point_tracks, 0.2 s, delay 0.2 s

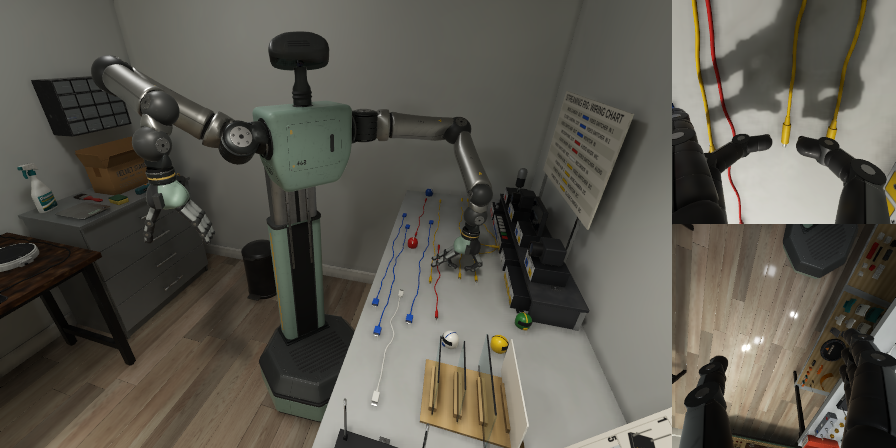R -400 29 816, 2 88 47, 100 -6 8, 126, tips 0 -75 145, 23 74 147, 0 74 147, -23 74 147. L 476 173 1227, -3 87 49, 95 18 -26, 24, tips 0 22 129, 23 -101 130, 0 -20 131, -23 -101 130. Base. Camera 764, -2 -89 -46
0: (165.2, 190.6, 0.760)
1: (148.0, 236.3, 0.811)
2: (207.3, 232.6, 0.822)
3: (0.000, -0.075, 0.145)
4: (0.023, 0.074, 0.147)
5: (0.000, 0.074, 0.147)
6: (-0.023, 0.074, 0.147)
10: (466.7, 242.0, 1.167)
11: (465.4, 269.6, 1.221)
12: (453.4, 267.1, 1.232)
13: (0.000, 0.022, 0.129)
14: (0.023, -0.101, 0.130)
15: (0.000, -0.020, 0.131)
16: (-0.023, -0.101, 0.130)
base: (0.000, 0.000, 0.000)

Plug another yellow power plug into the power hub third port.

0: (165.3, 190.5, 0.760)
1: (148.0, 236.3, 0.811)
2: (207.3, 232.6, 0.822)
10: (466.0, 245.3, 1.175)
11: (465.0, 272.7, 1.228)
12: (453.1, 270.2, 1.240)
13: (0.000, 0.022, 0.128)
14: (0.023, -0.103, 0.129)
16: (-0.023, -0.102, 0.130)
